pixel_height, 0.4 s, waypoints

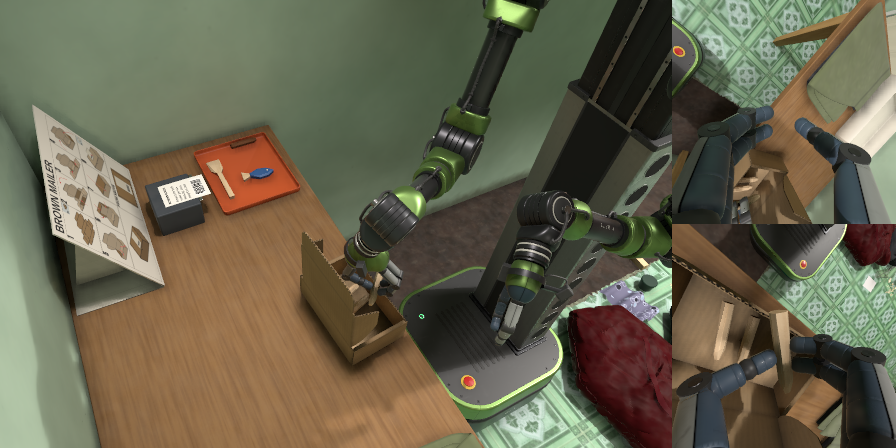R 133 931 617, 28 96 -7, 92 -29 -27, 12, tips 0 -15 128, 12 13 130, -12 13 130. L 349 842 473, -16 91 -39, -34 -42 -84, 23, tips 0 21 146, 12 -20 147, -12 -20 147. Base. Camera 1019, 4 76 65, 100 -5 0

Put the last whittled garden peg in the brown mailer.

R382299087498493498488t500503499i500495497m500496498 L500331176500500500501t500500500i500499500m500499500 B500500500
